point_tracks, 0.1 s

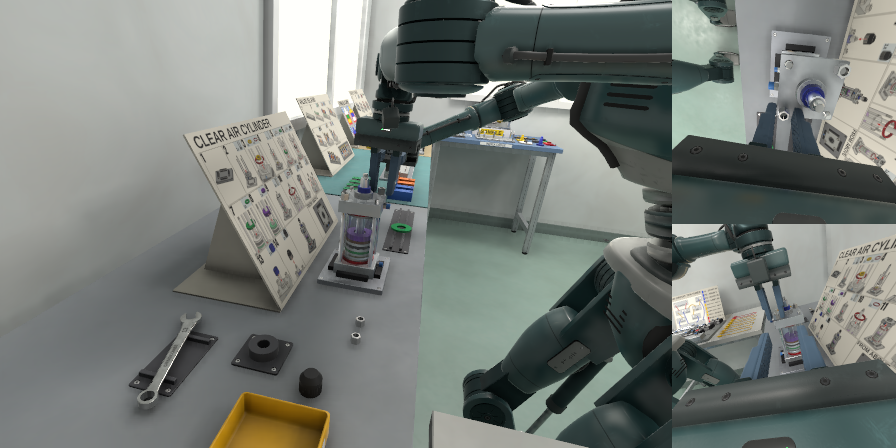R 114 -142 864, -32 33 -89, -95 -18 27, 34. L 85 -69 718, -8 93 36, -93 -20 31, 21. Base. Camera 1143, 7 -93 -37
0: (395.7, 150.2, 0.971)
1: (398.2, 160.9, 0.857)
2: (374.4, 157.7, 0.871)
10: (389.5, 119.4, 0.675)
11: (370.3, 183.9, 0.725)
12: (391.7, 187.8, 0.712)
base: (0.000, 0.000, 0.000)

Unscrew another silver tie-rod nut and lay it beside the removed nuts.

10: (389.7, 119.4, 0.674)
11: (372.9, 183.0, 0.732)
12: (389.6, 188.7, 0.705)
